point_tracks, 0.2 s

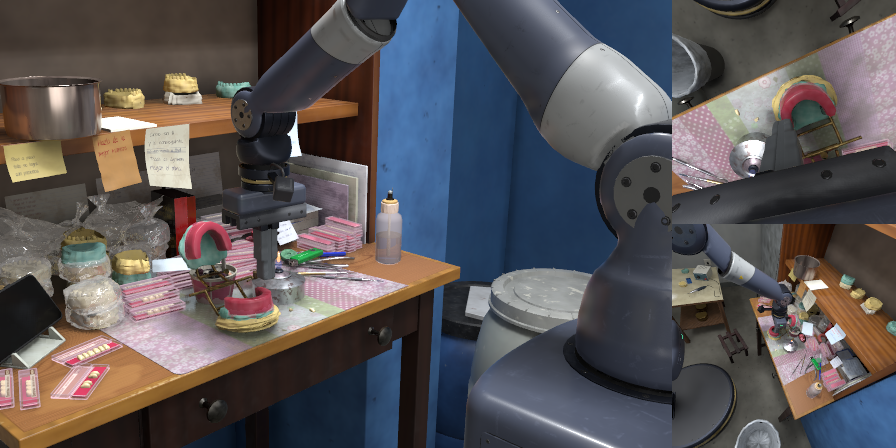R -99 65 1094, -1 96 28, -78 17 -61, 0. Camera 444, 1 -96 -28
0: (263.5, 186.3, 1.061)
1: (270.7, 267.3, 1.100)
2: (258.9, 270.1, 1.088)

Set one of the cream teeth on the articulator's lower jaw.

0: (267.4, 178.4, 1.067)
1: (280.3, 258.4, 1.110)
2: (257.0, 263.1, 1.089)
